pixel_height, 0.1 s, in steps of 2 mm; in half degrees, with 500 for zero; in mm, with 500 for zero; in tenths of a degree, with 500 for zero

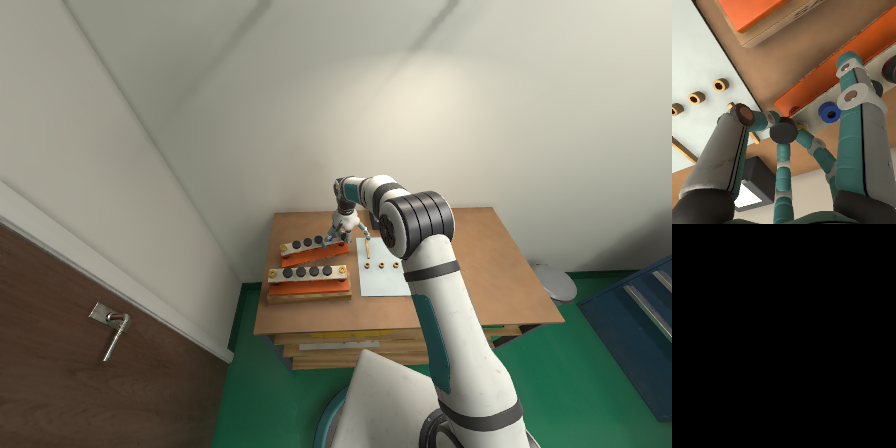R 38 770 592, 1 100 -1, -21 1 98, 30, tips 0 -22 146, 91 -30 145, 13 18 146, -14 19 146, -89 -29 145. Base. Camera 1738, 0 76 65, 100 0 0

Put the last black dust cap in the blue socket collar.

R334233484501492501485t500513493i501500499m493490494r508490494l500500500
